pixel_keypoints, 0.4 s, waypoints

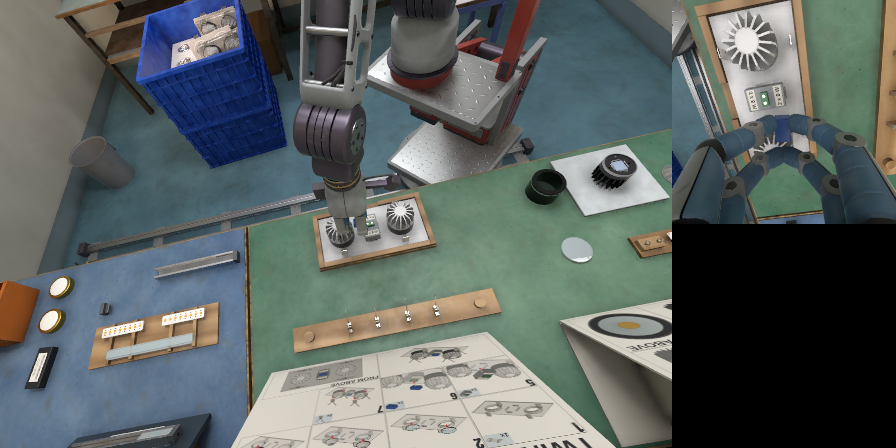R 36 -5 626, 17 46 87, 2 88 -47, 8, tips 18 -13 145, 18 11 146, -18 4 146, -18 -5 145. Base. Camera 655, -17 -46 -87

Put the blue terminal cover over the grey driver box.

R521444573526485558528497564t500531481i500458469m500459465r500540467 B500500500
